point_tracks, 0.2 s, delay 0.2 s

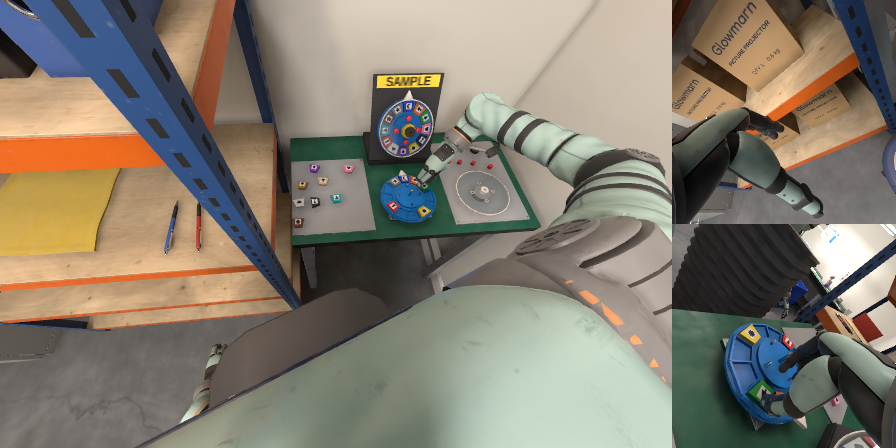R 245 -114 677, -13 50 85, -81 45 -39, 20, tips 13 17 104, 13 62 105, 5 36 62. L -313 404 704, -4 45 89, 42 82 -40, 81, tips 13 10 103, 18 -89 104, 3 -90 105. Base. Camera 903, 4 -45 -89
0: (446.2, 148.8, 0.575)
1: (428.4, 179.2, 0.685)
2: (418.7, 184.7, 0.669)
3: (0.013, 0.017, 0.104)
4: (0.013, 0.062, 0.105)
5: (0.005, 0.036, 0.062)
10: (208.8, 366.3, 0.597)
11: (230.7, 382.2, 0.684)
12: (222.2, 345.7, 0.724)
13: (0.013, 0.010, 0.103)
14: (0.018, -0.089, 0.104)
15: (0.003, -0.090, 0.105)
base: (0.000, 0.000, 0.000)

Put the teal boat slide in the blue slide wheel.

0: (435.7, 140.9, 0.542)
1: (421.5, 174.7, 0.651)
2: (408.1, 177.4, 0.642)
3: (0.013, 0.016, 0.104)
4: (0.012, 0.062, 0.105)
5: (0.005, 0.037, 0.062)
10: (208.6, 366.4, 0.597)
11: (230.6, 382.2, 0.684)
12: (222.1, 345.7, 0.724)
15: (0.003, -0.089, 0.105)
